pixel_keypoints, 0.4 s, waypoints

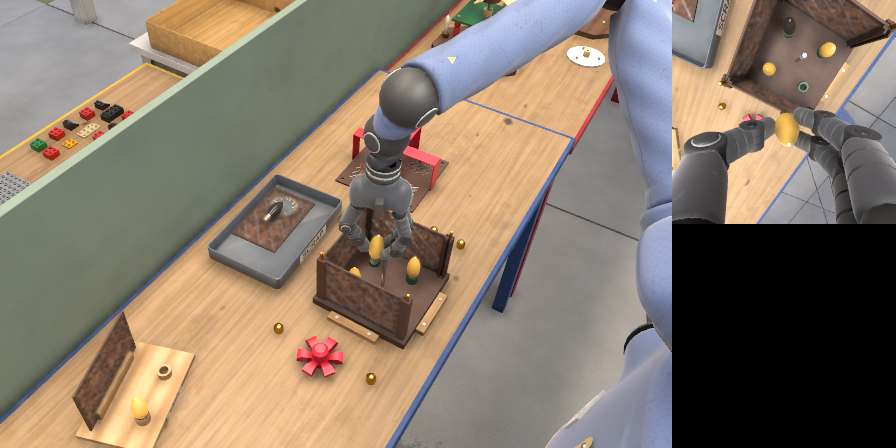R 75 39 1238, -3 70 71, 99 11 -7, 18, tips 0 -20 176, 15 20 178, -15 20 178. Base. Camera 1161, 2 -70 -72

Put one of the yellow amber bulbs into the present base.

R564490550553553546565554548t500508497i500494498m500492498 B500500500
